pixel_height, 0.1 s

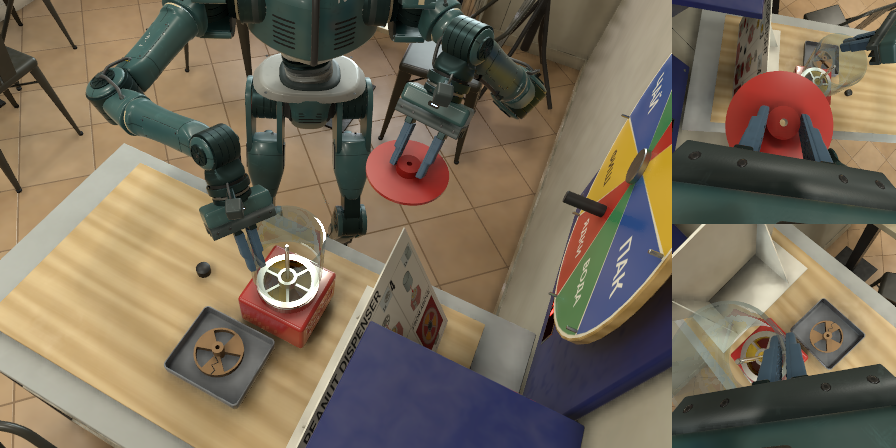R -92 768 446, 28 82 -49, -86 -1 -51, 7. L 162 635 566, -31 83 -47, -83 0 56, 39. Base. Camera 1037, 5 82 57, 100 -6 0

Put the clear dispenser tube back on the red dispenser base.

R255269238500500499493 L408163403500500500490 B500500500
